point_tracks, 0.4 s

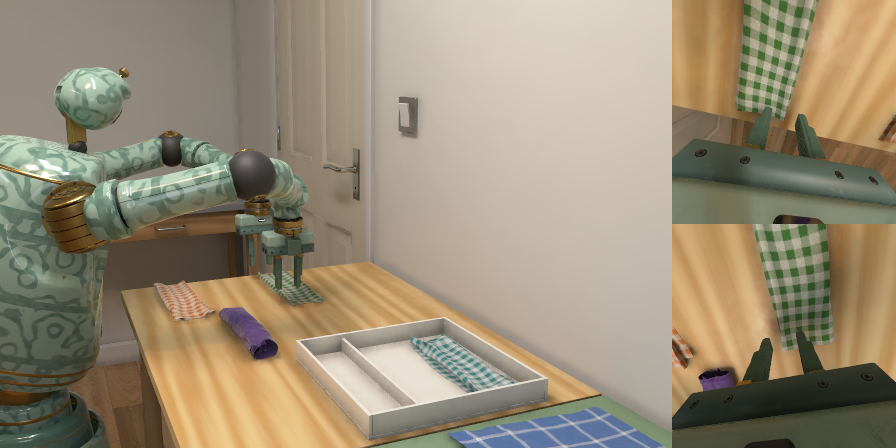R -110 133 1626, -2 97 26, 91 -9 40, 34. L -192 93 1812, 3 99 14, -91 9 -40, 34. Base. Camera 521, -1 -98 -21
0: (286.9, 230.6, 1.595)
1: (275.7, 282.6, 1.615)
2: (297.9, 279.8, 1.636)
10: (257.5, 212.9, 1.795)
11: (249.6, 260.7, 1.801)
12: (269.7, 258.4, 1.823)
base: (0.000, 0.000, 0.000)

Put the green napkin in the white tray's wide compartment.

0: (287.1, 235.4, 1.594)
1: (275.8, 287.3, 1.614)
2: (298.1, 284.4, 1.636)
10: (257.6, 217.0, 1.794)
11: (249.8, 264.7, 1.801)
12: (269.9, 262.4, 1.822)
